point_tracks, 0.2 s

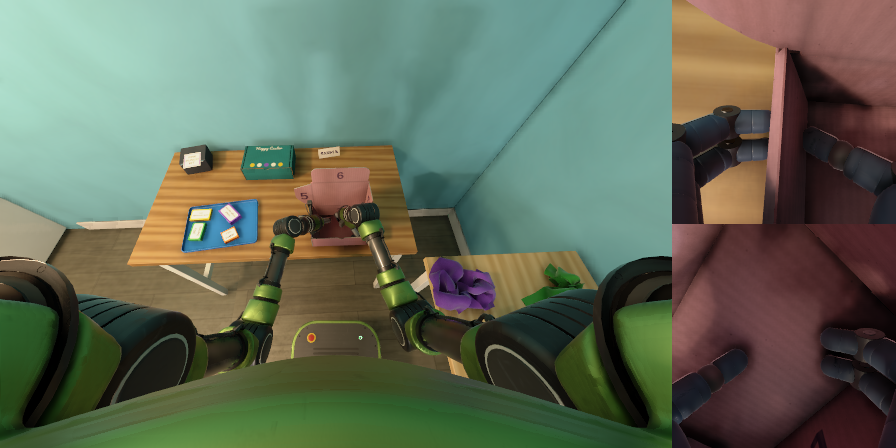R 53 26 950, 5 44 89, 72 60 -34, 53, tips 0 -36 133, 12 34 134, -12 35 134. L -92 -22 957, -2 -15 99, 100 -1 2, 18, tips 0 20 128, 12 -15 128, -12 -15 128. Base. Head 0 61. Camera 848, 0 -49 -87
0: (347.4, 215.6, 0.842)
1: (341.2, 223.8, 0.962)
2: (354.0, 234.4, 0.937)
3: (0.000, -0.036, 0.133)
4: (0.012, 0.034, 0.134)
5: (-0.012, 0.035, 0.134)
10: (311.1, 222.0, 0.838)
11: (317.9, 217.8, 0.957)
12: (309.1, 218.0, 0.957)
13: (0.000, 0.020, 0.128)
14: (0.012, -0.015, 0.128)
15: (-0.012, -0.015, 0.128)
base: (0.000, 0.000, 0.000)
head: (0.000, 1.060)

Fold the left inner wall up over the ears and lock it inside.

0: (347.0, 217.4, 0.853)
1: (341.1, 225.5, 0.974)
2: (354.9, 236.6, 0.945)
3: (0.000, -0.042, 0.136)
5: (-0.012, 0.036, 0.135)
10: (310.4, 222.2, 0.840)
11: (315.4, 218.0, 0.959)
12: (310.4, 218.1, 0.959)
13: (0.000, 0.007, 0.121)
14: (0.012, -0.009, 0.126)
15: (-0.012, -0.009, 0.126)
head: (-0.003, 1.060)
